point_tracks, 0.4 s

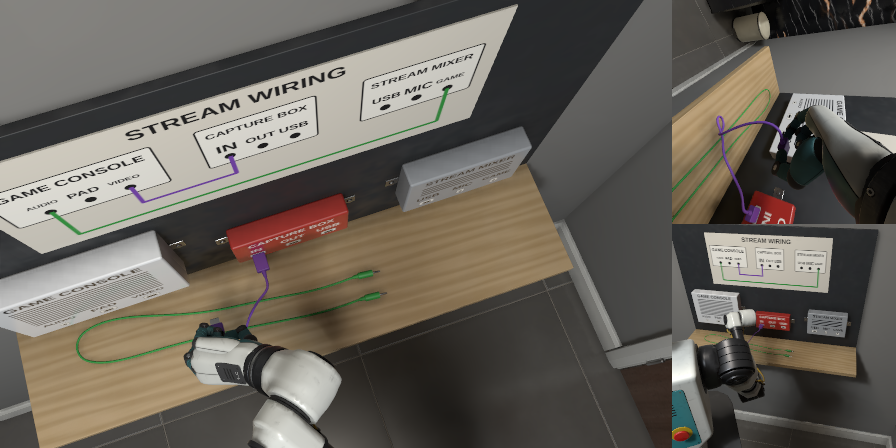R -177 164 1018, -23 -42 88, -94 31 -10, 8, tips 19 31 106, 18 62 108, 6 46 62, -10 43 55, -22 42 50. Base. Camera 2037, 0 -29 -96
0: (223.6, 382.9, 0.913)
1: (225.6, 329.4, 1.019)
2: (207.9, 335.4, 1.017)
3: (0.019, 0.031, 0.106)
4: (0.018, 0.062, 0.108)
5: (0.006, 0.046, 0.062)
6: (-0.010, 0.043, 0.055)
7: (-0.022, 0.042, 0.050)
base: (0.000, 0.000, 0.000)

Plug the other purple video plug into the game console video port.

0: (196.1, 379.9, 0.912)
1: (196.7, 328.9, 1.019)
2: (183.8, 333.4, 1.017)
3: (0.018, 0.038, 0.102)
4: (0.020, 0.052, 0.103)
5: (0.006, 0.045, 0.062)
6: (-0.011, 0.043, 0.056)
